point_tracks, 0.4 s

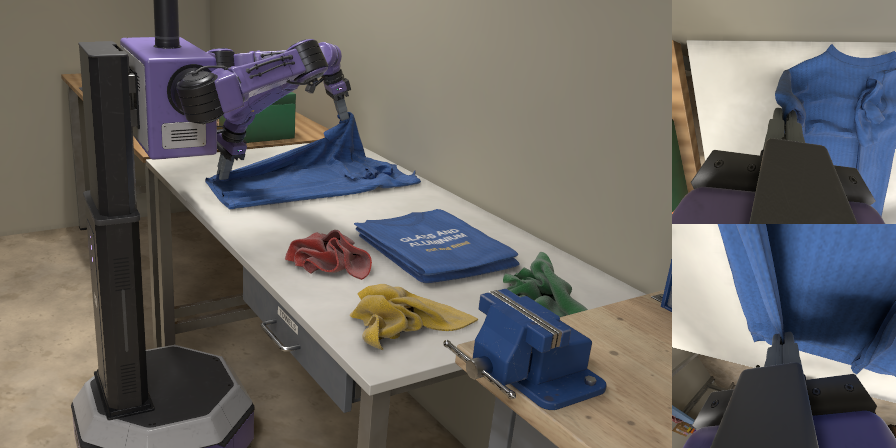R -333 -147 2230, -29 82 50, 61 56 -56, 4. L 24 -359 2500, 26 84 47, 31 39 -86, 7. Base. Camera 1546, 5 -93 -37
0: (231.0, 137.5, 2.170)
1: (219.8, 170.9, 2.237)
2: (224.2, 175.2, 2.223)
10: (333.0, 80.7, 2.443)
11: (343.7, 115.6, 2.489)
12: (341.1, 113.4, 2.512)
base: (0.000, 0.000, 0.000)

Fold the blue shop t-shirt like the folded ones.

0: (231.8, 139.6, 2.157)
1: (219.0, 170.9, 2.229)
2: (223.1, 176.1, 2.215)
10: (337.4, 83.9, 2.401)
11: (352.6, 117.3, 2.448)
12: (347.7, 116.3, 2.470)
